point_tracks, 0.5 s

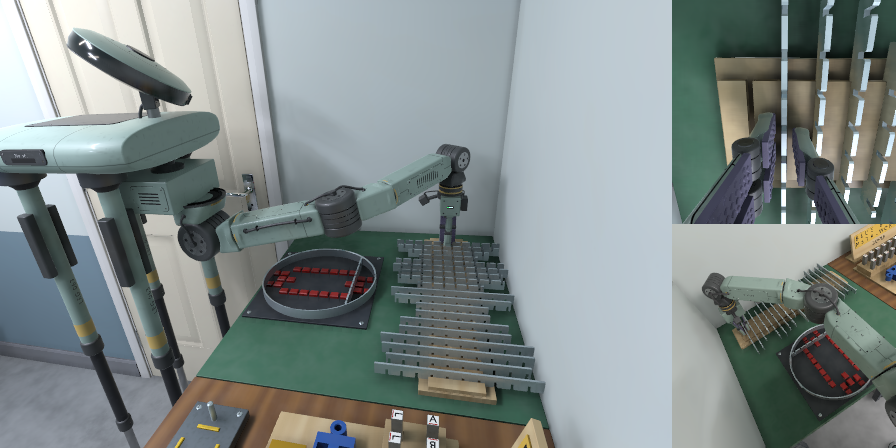R 327 47 1112, 7 91 42, -22 42 -88, 14. Base. Camera 1444, -7 -91 -41
0: (448.8, 200.9, 1.063)
1: (446.2, 236.4, 1.127)
2: (446.6, 241.7, 1.097)
base: (0.000, 0.000, 0.000)

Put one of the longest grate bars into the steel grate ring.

0: (448.7, 201.2, 1.063)
1: (446.2, 237.8, 1.122)
2: (446.5, 240.9, 1.104)
